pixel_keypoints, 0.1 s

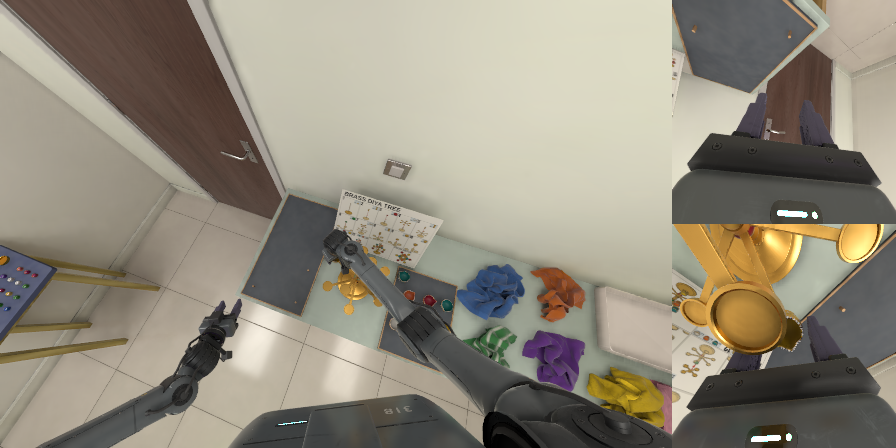R 0 137 945, 0 36 93, -84 50 -19, 63. L -370 285 789, -7 -35 93, -100 9 -3, 47. Base. Head -6 69. Camera 1078, 0 -36 -93

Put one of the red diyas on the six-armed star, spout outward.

R500533477508536480492552480 L380660500 B500500500 E501500
